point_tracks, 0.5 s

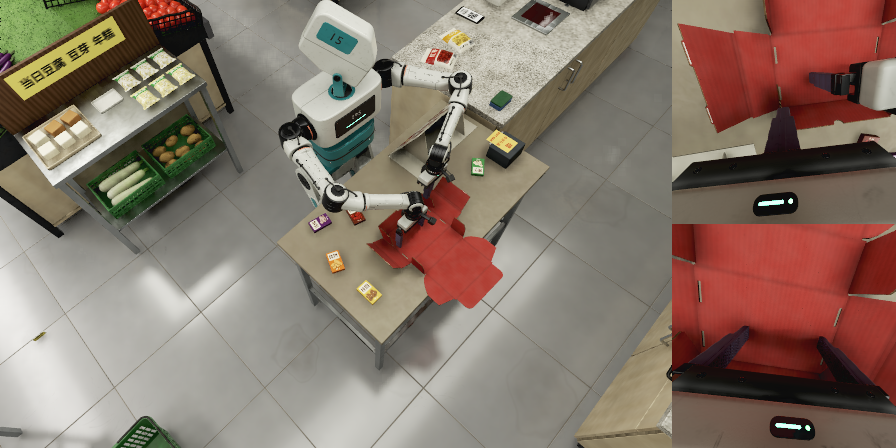R 312 41 1833, 8 48 87, -71 64 -29, 128. L 381 -122 1827, 1 54 84, -71 59 -38, 0. Base. Camera 1664, -8 -48 -88
0: (411.0, 218.8, 1.728)
1: (420.5, 221.5, 1.854)
2: (397.3, 244.2, 1.811)
10: (430.6, 176.0, 1.726)
11: (424.0, 195.4, 1.823)
12: (427.0, 192.7, 1.831)
base: (0.000, 0.000, 0.000)

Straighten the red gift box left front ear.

0: (410.5, 220.1, 1.739)
1: (419.5, 222.5, 1.866)
2: (396.7, 245.3, 1.822)
10: (423.1, 169.9, 1.741)
11: (416.9, 189.4, 1.839)
12: (419.9, 186.7, 1.846)
